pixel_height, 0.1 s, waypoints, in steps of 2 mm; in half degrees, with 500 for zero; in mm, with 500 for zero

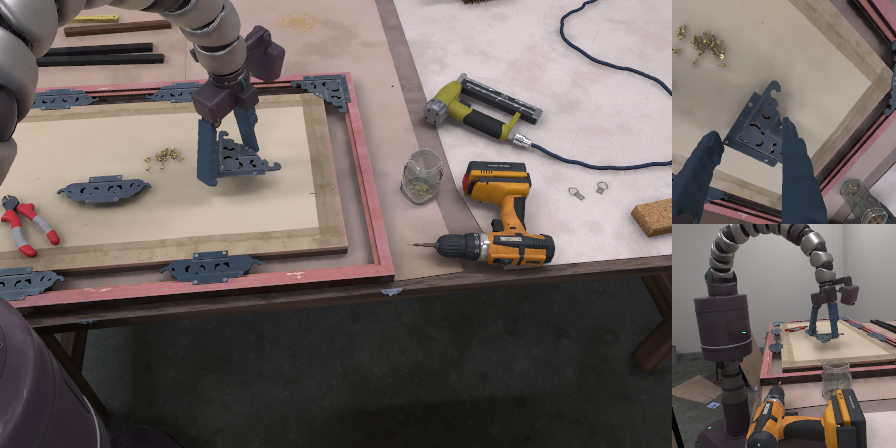R -146 814 842, 9 99 11, 61 -14 78, 101. Camera 1697, 2 78 62, 100 -3 0

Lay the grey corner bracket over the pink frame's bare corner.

R260152445500474500489
